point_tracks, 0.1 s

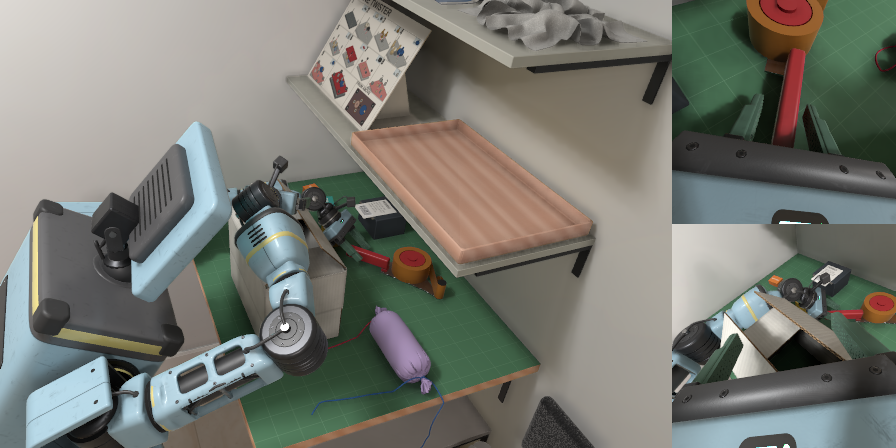R -125 -61 1314, 16 -10 98, 97 17 -14, 110. L 74 80 1640, 68 73 13, -41 51 -76, 50. Base. Camera 1861, 7 -81 -58
0: (266.9, 199.6, 1.196)
1: (254.8, 192.1, 1.323)
2: (308.2, 201.4, 1.305)
10: (332.6, 220.6, 1.625)
11: (355.9, 257.3, 1.613)
12: (364.9, 244.1, 1.666)
base: (0.000, 0.000, 0.000)

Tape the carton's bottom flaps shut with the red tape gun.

0: (266.9, 199.6, 1.196)
1: (254.7, 192.0, 1.323)
2: (308.1, 201.3, 1.305)
10: (333.1, 223.1, 1.629)
11: (356.3, 259.7, 1.617)
12: (365.2, 246.5, 1.670)
